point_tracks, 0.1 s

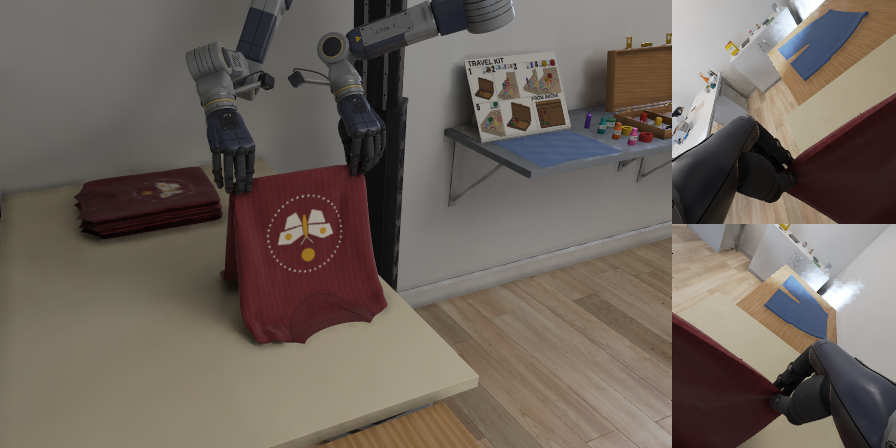R -172 -71 1114, 1 91 42, 42 37 -83, 2, tips 16 33 125, 21 50 126, 4 50 125, -13 47 122, -28 49 109. L 39 -112 1199, 2 91 42, -42 -37 83, 3, tips 15 -32 125, 21 -50 125, 2 -49 126, -13 -47 122, -28 -49 109. Base. Camera 1505, 0 -89 -45
0: (237.2, 121.2, 1.064)
1: (240.6, 182.8, 1.123)
2: (244.1, 186.6, 1.105)
3: (0.016, 0.033, 0.125)
4: (0.021, 0.050, 0.126)
5: (0.004, 0.050, 0.125)
6: (-0.013, 0.047, 0.122)
7: (-0.028, 0.049, 0.109)
10: (354.4, 107.3, 1.149)
11: (352.0, 165.1, 1.208)
12: (357.1, 168.4, 1.190)
13: (0.015, -0.032, 0.125)
14: (0.021, -0.050, 0.125)
15: (0.002, -0.049, 0.126)
16: (-0.013, -0.047, 0.122)
17: (-0.028, -0.049, 0.109)
base: (0.000, 0.000, 0.000)

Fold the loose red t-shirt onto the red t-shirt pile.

0: (236.1, 110.3, 1.056)
1: (239.8, 173.1, 1.114)
2: (243.0, 176.4, 1.097)
3: (0.019, 0.068, 0.109)
4: (0.019, 0.031, 0.116)
5: (0.005, 0.041, 0.121)
10: (354.8, 96.9, 1.140)
11: (352.7, 155.9, 1.198)
12: (357.2, 158.7, 1.182)
13: (0.019, -0.066, 0.110)
14: (0.019, -0.031, 0.116)
15: (0.005, -0.039, 0.121)
16: (-0.013, -0.048, 0.122)
